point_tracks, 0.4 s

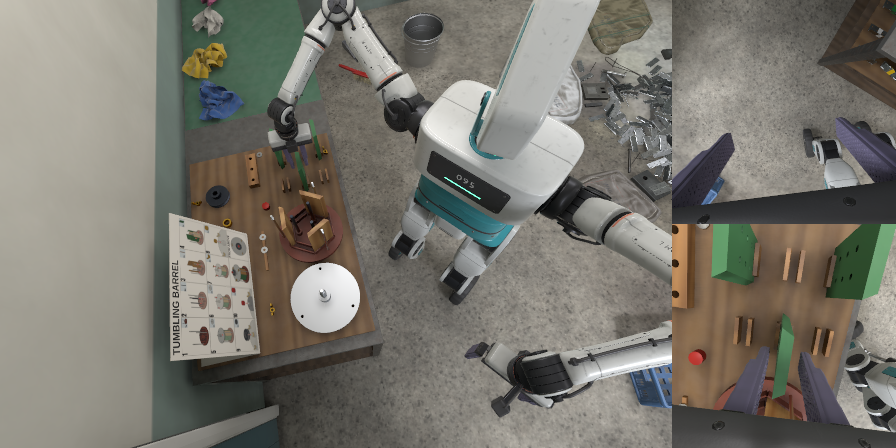R -129 -215 1216, 10 40 91, 97 -22 -1, 37. L 376 353 818, 9 40 91, -76 -57 32, 128. Base. Camera 1163, -10 -40 -91
0: (290.7, 140.6, 1.107)
1: (290.2, 163.5, 1.217)
2: (306.1, 159.8, 1.216)
10: (514.1, 372.8, 0.709)
11: (467.3, 351.4, 0.842)
12: (524.3, 395.8, 0.794)
base: (0.000, 0.000, 0.000)

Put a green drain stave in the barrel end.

0: (291.3, 142.9, 1.116)
1: (295.8, 164.0, 1.226)
2: (301.4, 162.7, 1.226)
10: (514.1, 372.8, 0.709)
11: (467.3, 351.4, 0.842)
12: (524.4, 395.8, 0.794)
